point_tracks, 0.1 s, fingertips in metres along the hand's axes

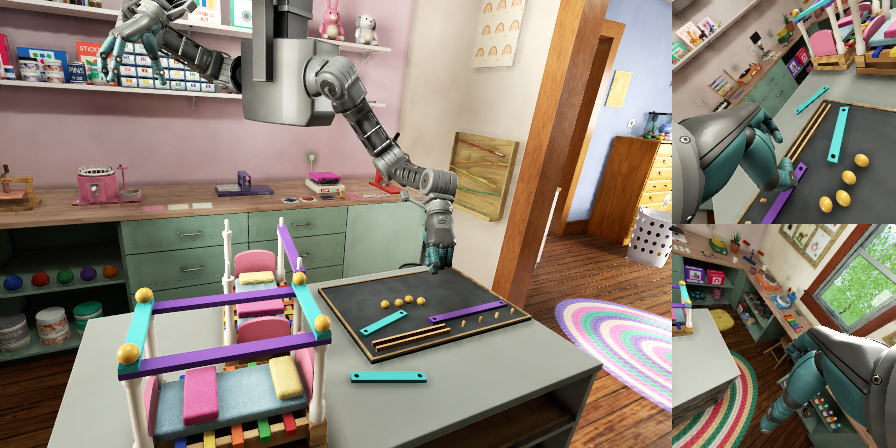R -447 -329 803, -6 94 34, -56 24 -79, 96, tips 15 -12 123, 21 106 124, 4 106 125, -13 107 122. L 224 113 847, -5 96 27, 6 -27 96, 15, tips 17 -26 106, 17 -68 107, 6 -44 74, -10 -40 66. Base. Camera 507, 6 -94 -34
0: (129.8, 16.7, 0.763)
1: (161.1, 79.0, 0.849)
2: (109.3, 75.0, 0.758)
3 thumb: (0.015, -0.012, 0.123)
4 index: (0.021, 0.106, 0.124)
5 middle: (0.004, 0.106, 0.125)
6 ring: (-0.013, 0.107, 0.122)
10: (436.2, 222.0, 0.814)
11: (428.0, 267.7, 0.864)
12: (430.9, 273.6, 0.830)
13 thumb: (0.017, -0.026, 0.106)
14 index: (0.017, -0.068, 0.107)
15 middle: (0.006, -0.044, 0.074)
16 ring: (-0.010, -0.040, 0.066)
base: (0.000, 0.000, 0.000)

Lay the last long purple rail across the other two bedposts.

0: (129.7, 16.7, 0.763)
1: (161.1, 79.0, 0.849)
2: (109.3, 75.0, 0.757)
10: (450.6, 229.4, 0.830)
11: (441.6, 274.1, 0.879)
12: (447.4, 280.1, 0.845)
14 index: (0.018, -0.069, 0.107)
